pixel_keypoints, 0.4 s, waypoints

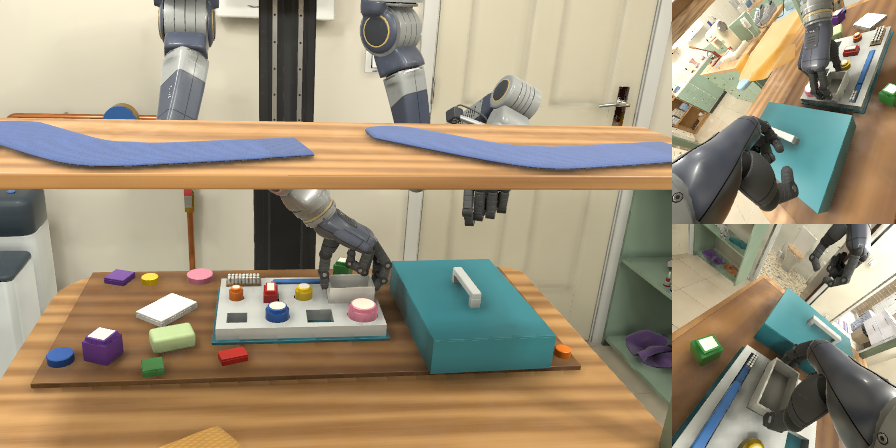R 25 97 1092, -2 93 37, 99 -2 11, 71, tips 15 4 125, 23 89 126, 6 89 125, -10 43 56, -22 42 51. L 244 1 1123, -4 93 36, 48 -30 83, 11, tips 18 -28 107, 17 -66 108, 6 -44 74, -10 -40 66, -21 -39 60. Base. Camera 541, 4 -93 -35

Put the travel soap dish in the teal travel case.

R516491502492588502535587501t501521499i500490500m500489499r499500499l501499501 L645400500640494502634504498t500500500i500500500m500500500r500500499l500500500 B500500500
